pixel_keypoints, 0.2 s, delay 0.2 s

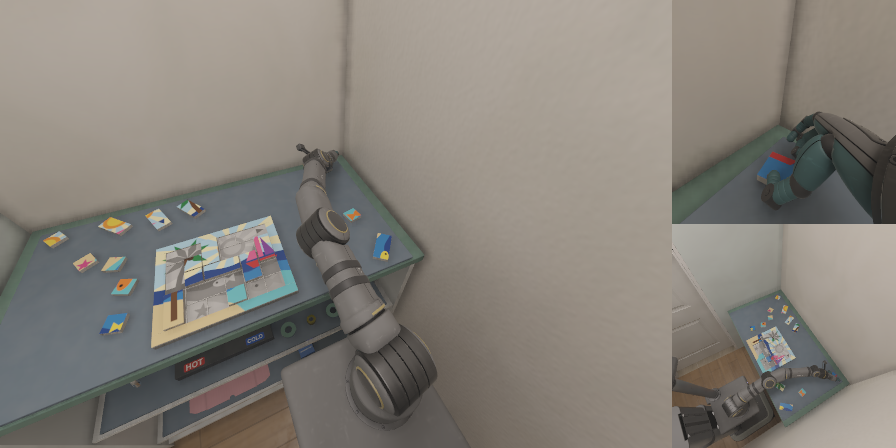R -43 -235 945, -31 10 95, 78 -55 31, 30, tips 13 10 91, 13 69 92, 5 36 62. Base. Camera 583, 0 -67 -74

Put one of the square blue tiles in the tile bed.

R497398516482420512494409516t500500500i500500500m500500500 B500500500
